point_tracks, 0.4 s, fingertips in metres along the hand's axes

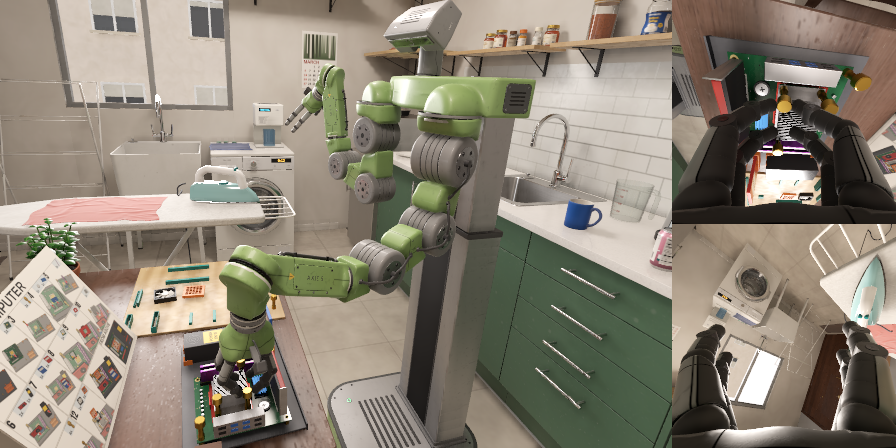R -134 -424 1600, -48 34 81, -56 60 -58, 126, tips 18 -74 147, 18 74 147, -18 74 147, -18 -74 147. L -171 296 756, -14 87 48, -90 9 -42, 15, tips 18 15 147, 18 -16 147, -18 -15 147, -18 14 146. Base. Camera 1381, 4 -94 -34
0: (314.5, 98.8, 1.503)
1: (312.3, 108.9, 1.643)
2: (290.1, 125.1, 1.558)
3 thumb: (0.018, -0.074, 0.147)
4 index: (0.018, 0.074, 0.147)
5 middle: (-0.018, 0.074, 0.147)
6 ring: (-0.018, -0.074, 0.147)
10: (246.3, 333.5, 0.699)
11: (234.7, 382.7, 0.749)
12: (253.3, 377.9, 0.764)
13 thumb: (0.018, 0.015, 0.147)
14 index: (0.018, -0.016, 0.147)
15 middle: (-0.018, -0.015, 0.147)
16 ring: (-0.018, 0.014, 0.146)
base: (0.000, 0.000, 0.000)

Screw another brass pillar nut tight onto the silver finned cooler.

0: (314.5, 98.9, 1.503)
1: (312.3, 108.9, 1.643)
2: (290.1, 125.1, 1.558)
10: (246.4, 333.6, 0.699)
11: (238.9, 381.7, 0.752)
12: (249.5, 379.0, 0.761)
13 thumb: (0.019, -0.001, 0.140)
14 index: (0.018, 0.006, 0.137)
15 middle: (-0.018, 0.006, 0.138)
16 ring: (-0.018, -0.006, 0.138)
